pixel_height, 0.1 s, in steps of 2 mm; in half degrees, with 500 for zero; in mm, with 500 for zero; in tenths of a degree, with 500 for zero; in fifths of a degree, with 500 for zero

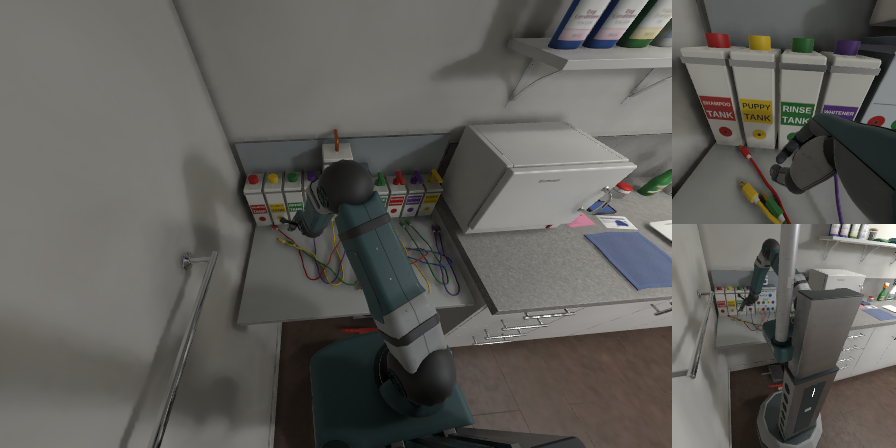R -191 721 603, -60 80 8, 18 3 98, 0, tips 16 37 122, 17 56 123, 6 44 73. Base. Head -10 49. Camera 1661, 0 76 65, 100 0 0

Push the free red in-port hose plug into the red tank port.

R286228465506493498512t499490502i499510503m500500501 B500500500 E499500
